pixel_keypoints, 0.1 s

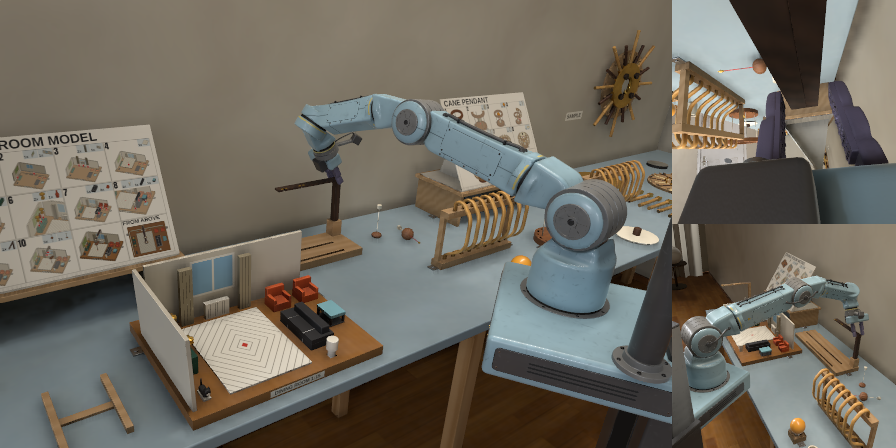R 6 -127 1597, 33 72 62, -58 -36 73, 34. Base. Camera 702, 7 -91 -40

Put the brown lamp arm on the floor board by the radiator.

R487382502 B500500500
